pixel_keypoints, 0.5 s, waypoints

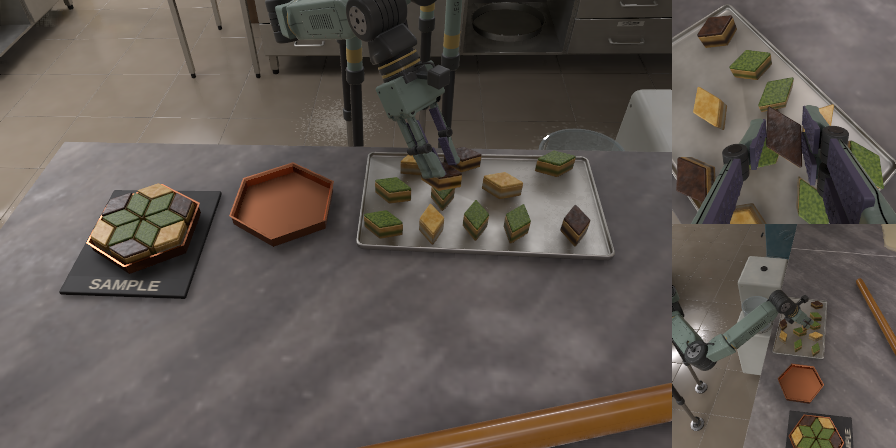R 167 -102 875, 43 86 25, -76 50 -41, 33. Camera 1541, -7 -69 -72

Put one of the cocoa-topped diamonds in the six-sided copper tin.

R471302523499409504470418523
